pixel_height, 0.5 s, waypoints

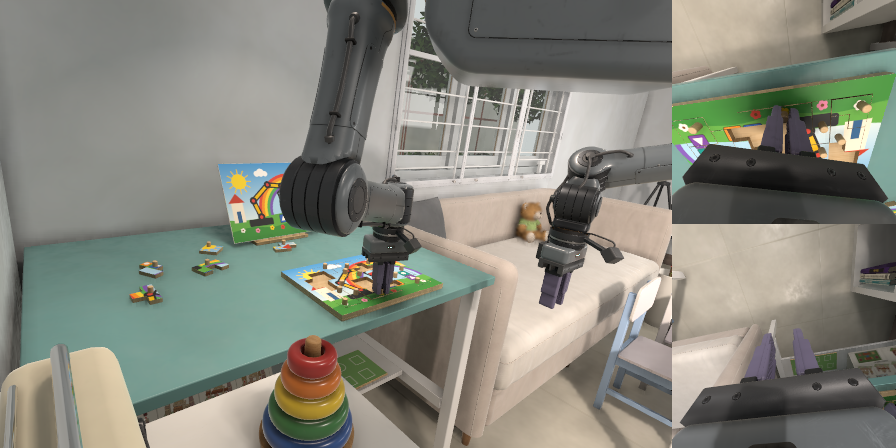R 484 336 730, 0 100 0, -81 0 -59, 28. L 134 374 809, 0 100 0, -95 0 -31, 11. Base. Camera 408, 2 27 96, 100 -8 0

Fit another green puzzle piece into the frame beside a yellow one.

L380287032500500500517 B500500500
